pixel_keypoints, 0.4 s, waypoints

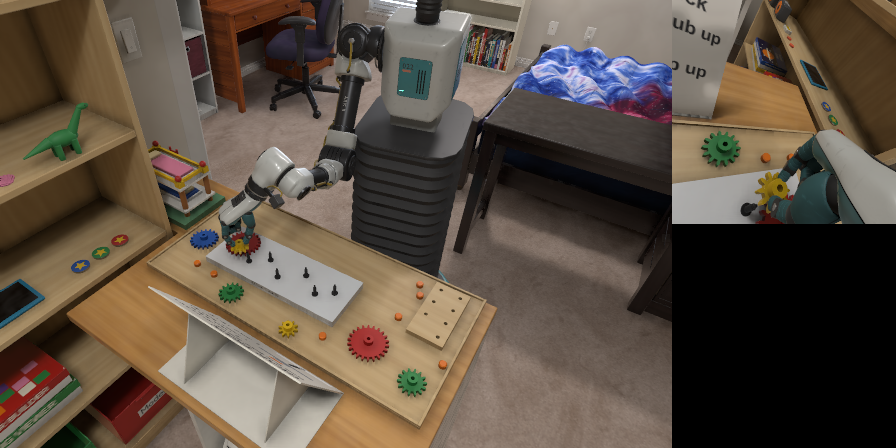R -244 43 1155, -3 77 64, -94 19 -27, 6, tips 15 32 124, 15 63 125, 7 43 65, -10 40 58, -21 40 53. Base. Camera 886, 1 -76 -65

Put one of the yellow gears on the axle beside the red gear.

R405472504413526503406528504t501510497i502490497m500500498r499501499l500501499 B500500500
